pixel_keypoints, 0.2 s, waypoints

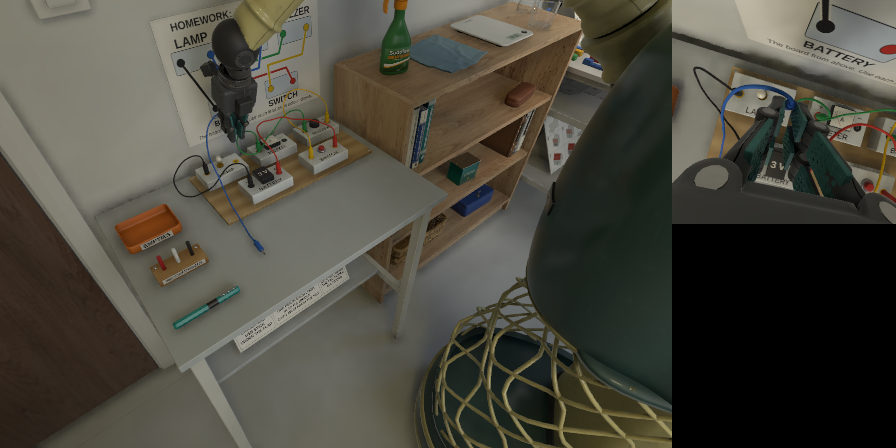R -242 -224 917, -25 46 85, 77 -44 47, 11. Base. Camera 647, 0 -70 -72

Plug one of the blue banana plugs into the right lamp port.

R400316523395373523402368517 B500500500
